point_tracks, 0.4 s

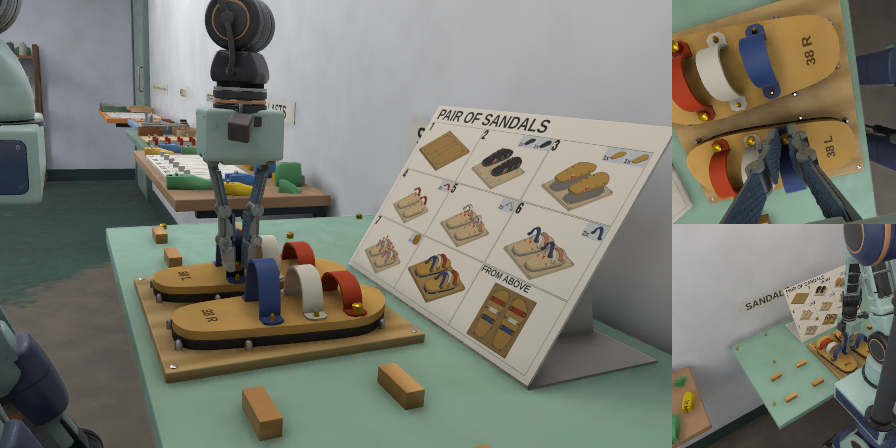R -125 38 739, -5 97 23, -91 5 -42, 12. Base. Camera 283, 5 -97 -23
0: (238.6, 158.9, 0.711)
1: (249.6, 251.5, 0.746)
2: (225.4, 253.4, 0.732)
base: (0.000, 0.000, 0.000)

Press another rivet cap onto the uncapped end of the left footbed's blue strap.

0: (238.4, 166.7, 0.713)
1: (245.0, 259.1, 0.745)
2: (229.8, 260.4, 0.737)
